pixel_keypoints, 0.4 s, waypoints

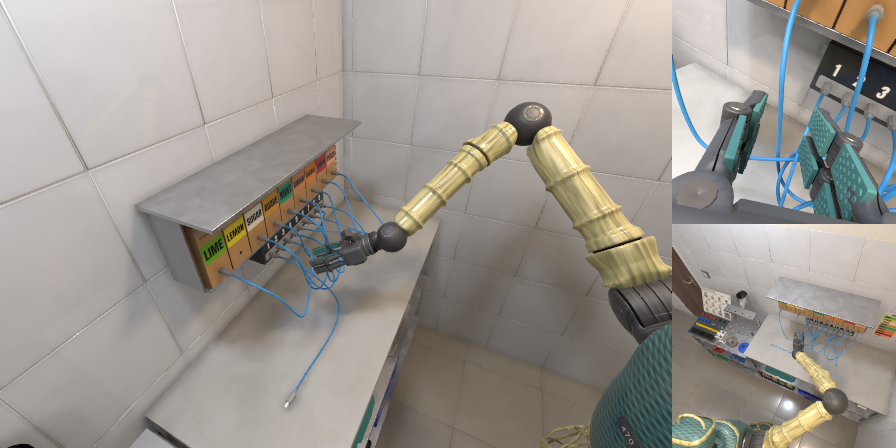R -50 109 959, -90 32 31, 9 -55 83, 42. Base. Camera 919, -2 -82 -57

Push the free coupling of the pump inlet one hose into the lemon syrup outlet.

R528565488496611447490590450
